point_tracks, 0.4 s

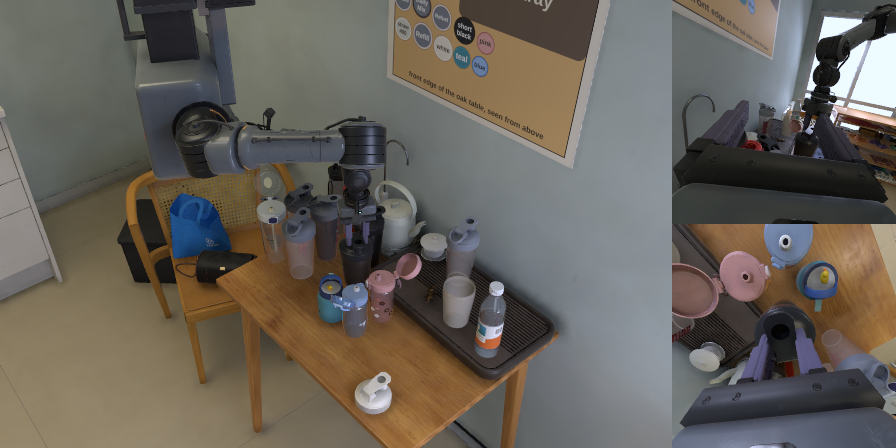R 56 39 1863, 2 78 62, -98 13 -12, 33. L -83 -220 1984, 81 19 -55, -56 52 -64, 94. Base. Camera 1410, -2 -78 -62
0: (355.5, 201.6, 1.788)
1: (365.4, 236.2, 1.866)
2: (345.9, 238.7, 1.860)
10: (274.2, 140.9, 2.050)
11: (294.4, 155.4, 1.948)
12: (317.6, 137.6, 2.021)
base: (0.000, 0.000, 0.000)

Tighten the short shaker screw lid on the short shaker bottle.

0: (356.1, 216.5, 1.814)
1: (363.7, 250.3, 1.891)
2: (348.0, 252.0, 1.886)
10: (274.2, 140.9, 2.050)
11: (294.3, 155.4, 1.947)
12: (317.6, 137.5, 2.021)
